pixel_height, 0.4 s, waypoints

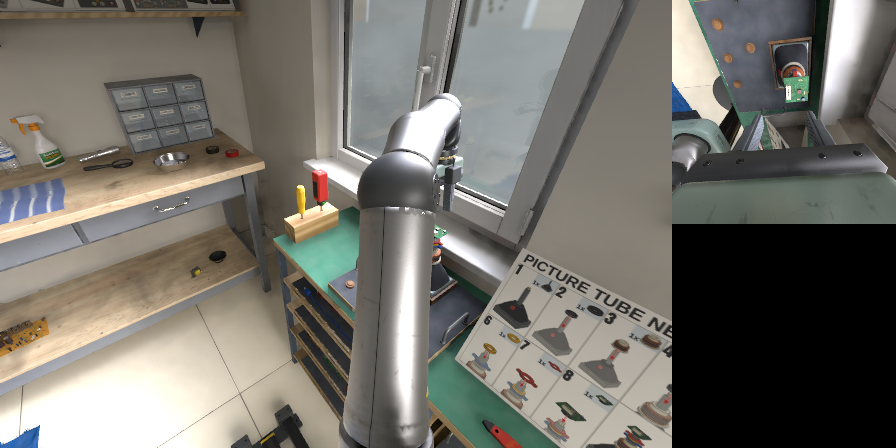R 248 399 628, 11 98 -17, 80 1 60, 60. Camera 681, 0 57 82, 100 0 0

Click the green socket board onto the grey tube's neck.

done
